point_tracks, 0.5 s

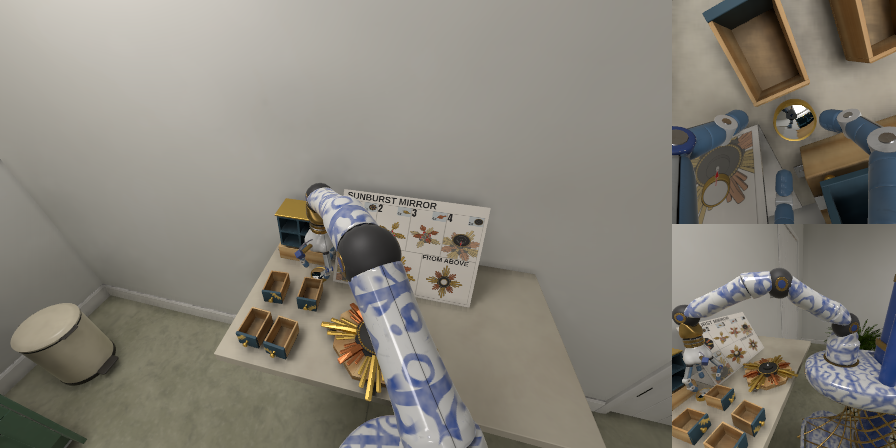R -47 128 867, -2 78 62, -41 -58 71, 74, tips 0 -45 146, 39 22 147, -39 23 147. Base. Camera 716, 0 -78 -63
0: (319.5, 234.8, 0.792)
1: (325.8, 274.2, 0.834)
2: (314.5, 253.9, 0.900)
3: (0.000, -0.045, 0.146)
4: (0.039, 0.022, 0.147)
5: (-0.039, 0.023, 0.147)
base: (0.000, 0.000, 0.000)

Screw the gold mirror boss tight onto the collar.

0: (320.9, 238.6, 0.819)
1: (326.9, 276.5, 0.861)
2: (315.9, 256.6, 0.927)
3: (0.000, -0.044, 0.146)
4: (0.039, 0.023, 0.147)
